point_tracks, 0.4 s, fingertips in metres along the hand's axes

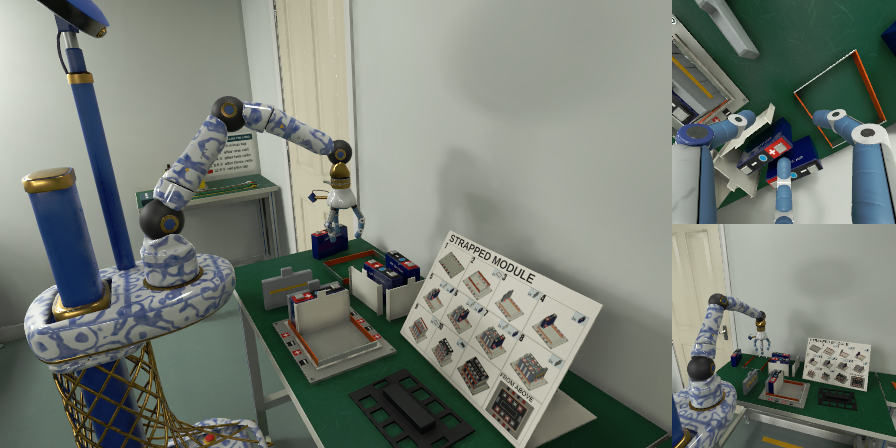R 21 29 1320, 4 95 32, 64 -27 71, 73, tips 0 -45 147, 39 22 146, -39 22 147. Base. Camera 665, -6 -94 -34
0: (340.3, 195.1, 1.281)
1: (332.0, 236.9, 1.287)
2: (351.0, 228.2, 1.353)
3 thumb: (0.000, -0.045, 0.147)
4 index: (0.039, 0.022, 0.146)
5 middle: (-0.039, 0.022, 0.147)
base: (0.000, 0.000, 0.000)

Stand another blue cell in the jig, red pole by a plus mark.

0: (340.7, 189.0, 1.379)
1: (328.7, 225.8, 1.407)
2: (355.6, 221.9, 1.430)
4 index: (0.039, 0.023, 0.146)
5 middle: (-0.038, 0.022, 0.147)
